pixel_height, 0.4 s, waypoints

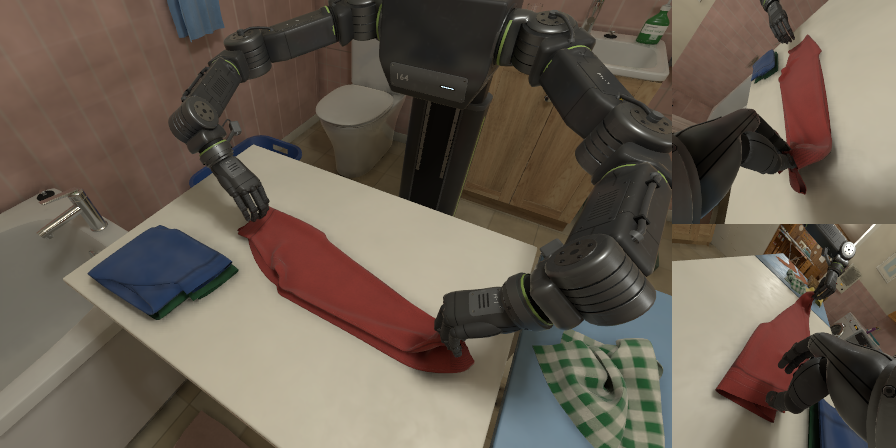R -180 482 531, 6 100 -5, 77 -8 -63, 34, tips 13 16 104, 18 62 105, 4 63 105, -11 63 103, -23 65 91. L 165 461 237, 1 100 0, 97 -1 -24, 0, tips 11 -31 106, 14 -44 106, 4 -43 106, -10 -38 102, -23 -39 92. Base. Camera 540, -1 71 71, 100 2 0

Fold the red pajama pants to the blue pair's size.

R253207057t500500500i500500500m500500500r500500500l500500500 L425302109497500489500t503478491i502514495m500506497r500500500l500500500 B500500500
